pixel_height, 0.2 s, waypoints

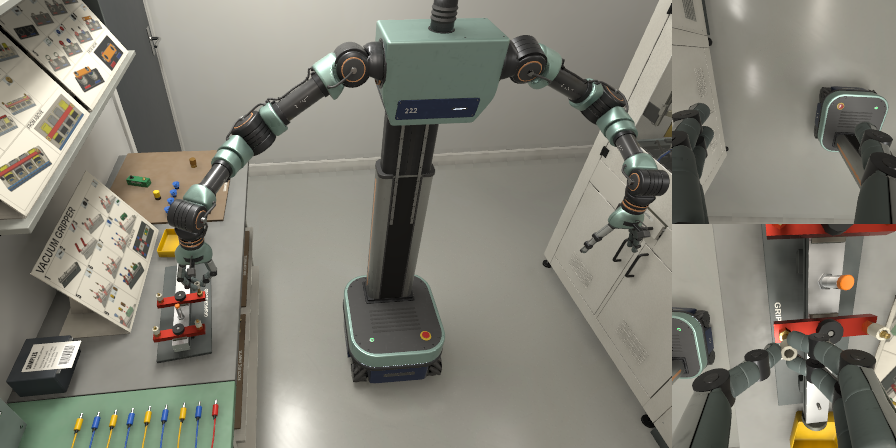R -363 919 791, -8 100 -2, -97 -8 -21, 3, tips 0 -10 145, 12 11 146, -12 9 146. L 809 908 927, 0 100 0, -100 0 -9, 126, tips 0 75 145, 12 -74 147, -12 -74 147. Base. Camera 1046, 1 66 75, 100 -1 0

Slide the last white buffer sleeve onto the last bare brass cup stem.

R198282124500500500497t500507497i500495498m500495498 L608246139500500500500 B501501500
